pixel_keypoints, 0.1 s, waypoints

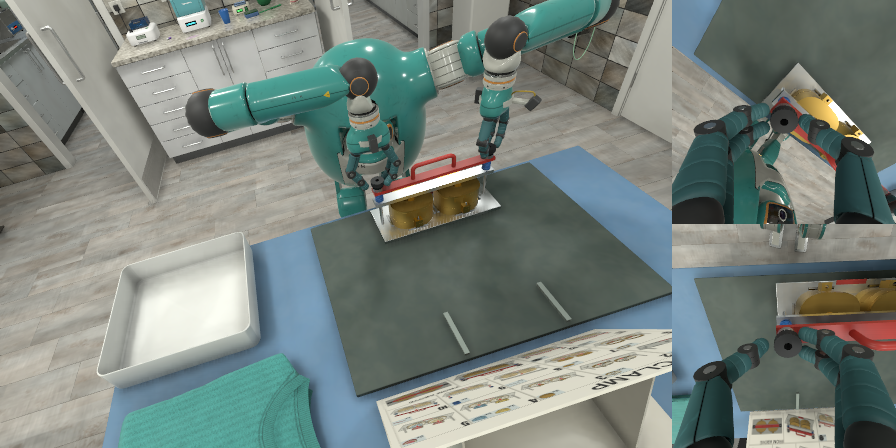R 88 -98 820, 21 70 68, 95 -32 4, 32, tips 0 -26 146, 12 24 147, -12 24 146. L 350 -179 834, 16 70 69, -58 64 -51, 32, tips 0 25 146, 12 -24 147, -12 -24 147. Base. Camera 686, -18 -70 -70

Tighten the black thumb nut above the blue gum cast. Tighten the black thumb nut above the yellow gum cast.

R531366496535444483542425513t500501499i500499500m500500500 L658310500656390496646376503t500501500i500500500m500500500 B500500500
